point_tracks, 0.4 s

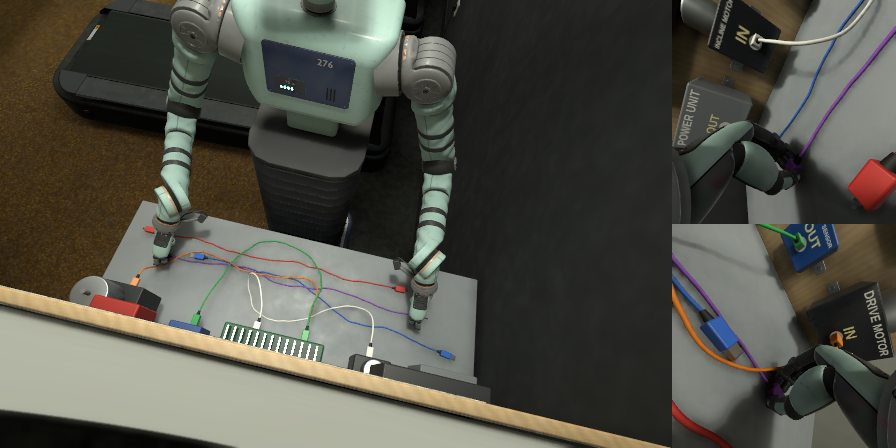R -479 86 955, -38 33 86, -21 88 -43, 11, tips 13 25 104, 20 49 105, 6 49 105. L 225 255 947, 21 47 86, 23 -88 42, 11, tips 13 -27 104, 20 -50 106, 5 -51 105. Base. Camera 960, 9 -41 -91
0: (161.7, 241.6, 0.852)
1: (166.4, 248.5, 0.962)
2: (161.6, 258.7, 0.949)
3: (0.013, 0.025, 0.104)
4: (0.020, 0.049, 0.105)
5: (0.006, 0.049, 0.105)
10: (415.5, 303.4, 0.844)
11: (416.6, 309.4, 0.954)
12: (415.2, 320.4, 0.941)
13: (0.013, -0.027, 0.104)
14: (0.020, -0.050, 0.106)
15: (0.005, -0.051, 0.105)
base: (0.000, 0.000, 0.000)

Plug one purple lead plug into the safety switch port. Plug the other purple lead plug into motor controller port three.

0: (161.4, 240.1, 0.841)
1: (165.5, 248.8, 0.949)
2: (162.4, 255.4, 0.941)
3: (0.014, 0.039, 0.100)
4: (0.019, 0.042, 0.104)
5: (0.005, 0.043, 0.103)
10: (415.5, 302.2, 0.834)
11: (416.4, 310.2, 0.941)
12: (415.5, 317.4, 0.933)
13: (0.015, -0.043, 0.099)
14: (0.019, -0.041, 0.103)
15: (0.004, -0.042, 0.101)
